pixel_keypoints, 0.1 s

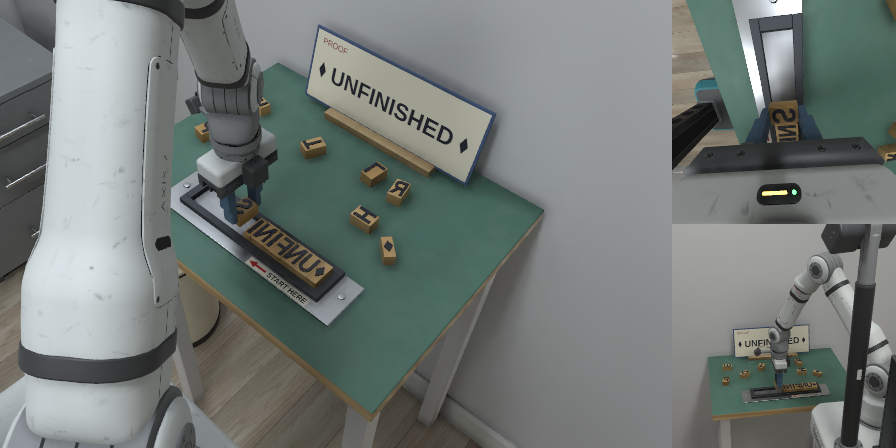R -142 -27 931, -5 65 75, 65 -55 52, 39. Camera 745, 5 -66 -75

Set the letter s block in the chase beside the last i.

R401391508395492510418465505
